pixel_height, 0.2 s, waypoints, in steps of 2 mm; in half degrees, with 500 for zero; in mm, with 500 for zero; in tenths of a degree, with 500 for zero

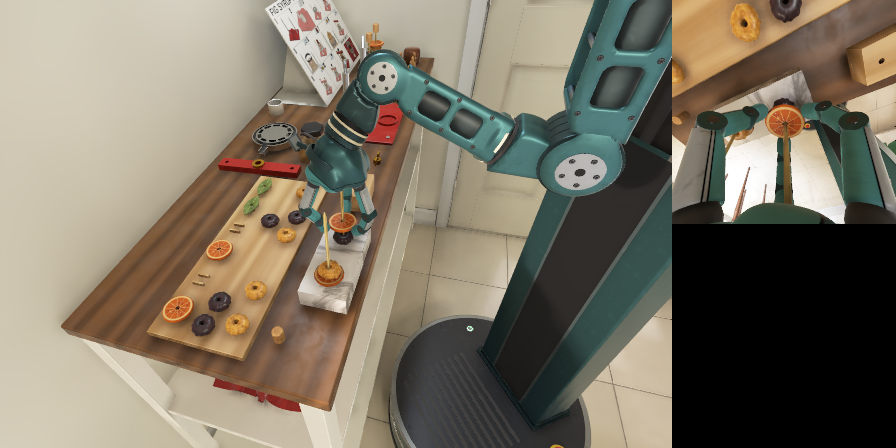R -19 432 468, 0 100 0, 95 0 32, 45, tips 0 -30 152, 27 16 152, -27 15 152. Base. Camera 1356, -5 69 73, 100 7 0

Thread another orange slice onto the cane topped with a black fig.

R341213469500500500502t500498500i501501500m498501500 B500500500
